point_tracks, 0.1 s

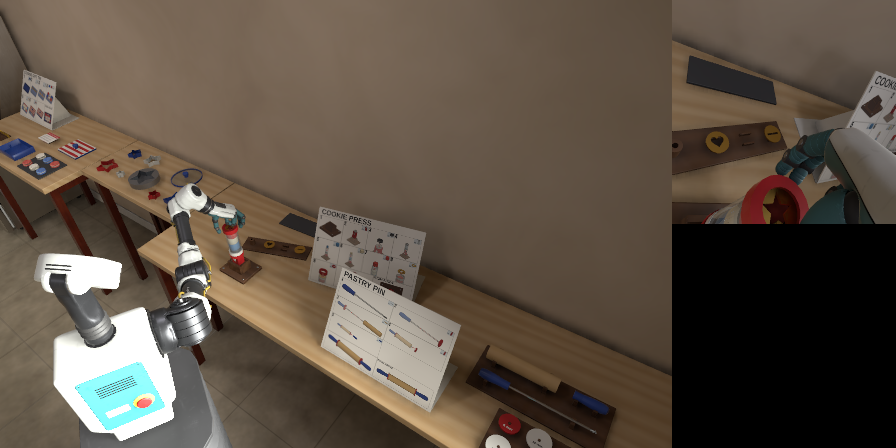R -405 12 1813, 6 76 64, 91 -31 29, 66, tips 15 6 124, 24 87 126, 7 87 125, -10 42 57, -22 41 51. Base. Camera 1380, -6 -76 -64
0: (221.8, 201.0, 1.736)
1: (217.6, 229.7, 1.800)
2: (239.5, 222.5, 1.825)
3: (0.015, 0.006, 0.124)
4: (0.024, 0.087, 0.126)
5: (0.007, 0.087, 0.125)
6: (-0.010, 0.042, 0.057)
7: (-0.022, 0.041, 0.051)
base: (0.000, 0.000, 0.000)

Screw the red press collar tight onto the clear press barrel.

0: (222.0, 201.0, 1.736)
1: (218.9, 232.2, 1.788)
2: (238.3, 220.2, 1.837)
3: (0.015, 0.004, 0.124)
4: (0.024, 0.089, 0.126)
5: (0.006, 0.089, 0.125)
6: (-0.010, 0.041, 0.060)
7: (-0.021, 0.039, 0.056)
